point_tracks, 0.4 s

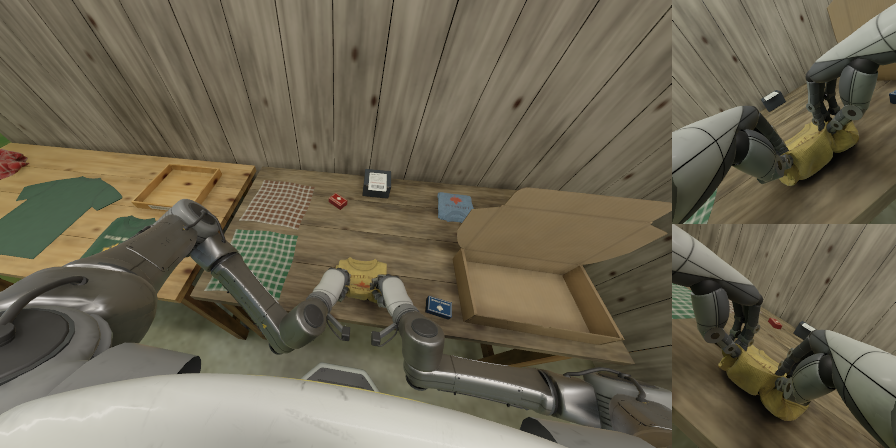R 122 209 681, -17 34 92, -4 -94 34, 0, tips 19 52 131, 25 65 136, 6 62 136, -12 56 131. L 28 198 688, 24 39 89, -29 90 -32, 0, tips 19 -49 131, 18 -64 135, 5 -61 134, -11 -59 131. Base. Head 9 52. Camera 734, 0 -62 -79
0: (391.0, 288.8, 0.570)
1: (375.4, 295.1, 0.677)
2: (374.7, 288.2, 0.684)
3: (0.019, 0.052, 0.131)
4: (0.025, 0.065, 0.136)
5: (0.006, 0.062, 0.136)
6: (-0.012, 0.056, 0.131)
10: (334.5, 281.0, 0.582)
11: (343.3, 290.7, 0.685)
12: (345.1, 284.3, 0.691)
13: (0.019, -0.049, 0.131)
14: (0.018, -0.064, 0.135)
15: (0.005, -0.061, 0.134)
16: (-0.011, -0.059, 0.131)
base: (0.000, 0.000, 0.000)
head: (0.150, 0.900)

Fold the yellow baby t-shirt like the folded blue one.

0: (392.6, 282.4, 0.555)
1: (376.4, 293.1, 0.658)
2: (375.6, 286.1, 0.666)
3: (0.022, 0.080, 0.115)
4: (0.021, 0.040, 0.125)
5: (0.006, 0.049, 0.129)
6: (-0.012, 0.057, 0.131)
10: (334.7, 274.9, 0.568)
11: (343.3, 288.6, 0.667)
12: (345.3, 281.8, 0.675)
13: (0.022, -0.078, 0.114)
14: (0.021, -0.041, 0.125)
15: (0.006, -0.053, 0.130)
